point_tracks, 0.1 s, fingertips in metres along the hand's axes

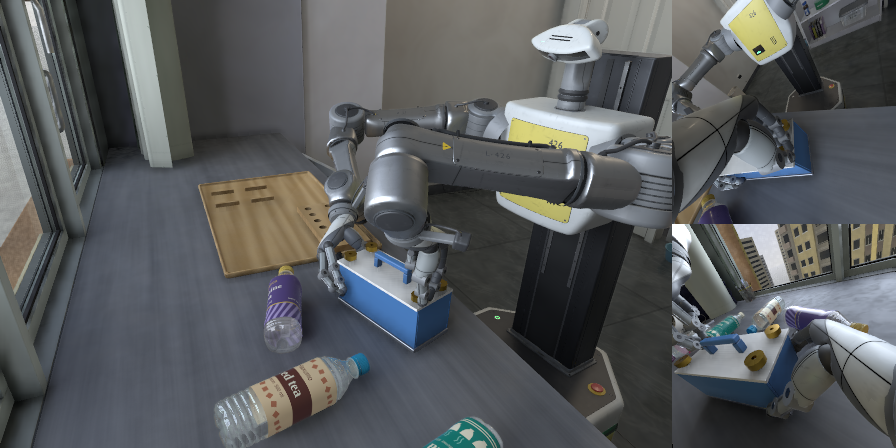R 47 107 890, 52 79 -32, -77 27 -57, 85, tips 10 1 134, 26 104 137, 8 98 136, -11 46 60. L 144 111 723, 1 90 44, -50 38 -78, 4, tips 16 -37 134, 23 -48 128, 3 -68 136, -11 -47 60. Base. Camera 521, 0 -90 -43
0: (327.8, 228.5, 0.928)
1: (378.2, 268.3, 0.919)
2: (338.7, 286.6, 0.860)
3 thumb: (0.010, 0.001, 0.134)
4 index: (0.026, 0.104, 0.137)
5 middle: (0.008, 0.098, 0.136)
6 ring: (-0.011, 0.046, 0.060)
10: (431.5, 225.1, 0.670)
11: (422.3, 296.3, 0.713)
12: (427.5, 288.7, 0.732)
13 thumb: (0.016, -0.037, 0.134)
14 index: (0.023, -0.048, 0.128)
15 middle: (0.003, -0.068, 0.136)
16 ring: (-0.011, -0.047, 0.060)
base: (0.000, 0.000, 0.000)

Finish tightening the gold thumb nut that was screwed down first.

0: (328.1, 228.7, 0.926)
1: (376.2, 269.5, 0.915)
2: (342.8, 285.4, 0.862)
3 thumb: (0.002, 0.033, 0.132)
4 index: (0.027, 0.100, 0.138)
5 middle: (0.008, 0.078, 0.134)
10: (428.7, 220.7, 0.673)
11: (419.7, 291.2, 0.717)
12: (424.2, 285.1, 0.733)
13 thumb: (0.017, -0.041, 0.132)
14 index: (0.023, -0.050, 0.129)
15 middle: (0.003, -0.070, 0.136)
